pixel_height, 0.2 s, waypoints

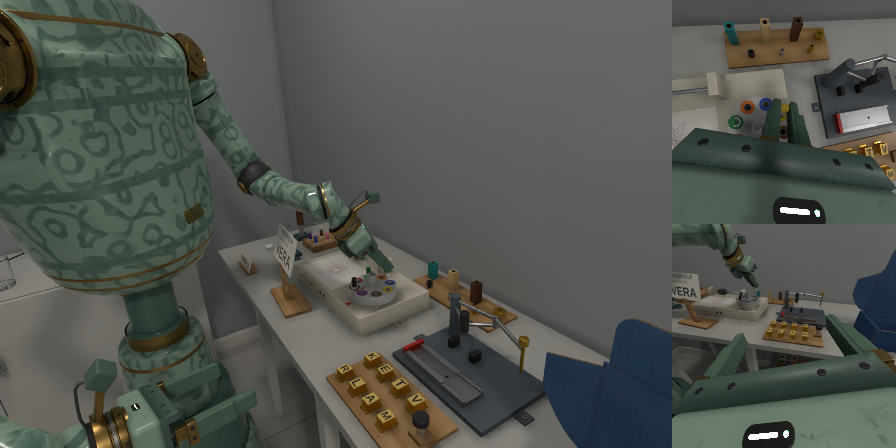R -174 369 412, 77 8 63, 63 -25 -74, 110. L 81 403 797, 62 78 10, 15 1 -99, 10. Base. Camera 543, -3 35 94, 100 8 0

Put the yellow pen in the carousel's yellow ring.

R226384175 L385269126499500500490 B500500500
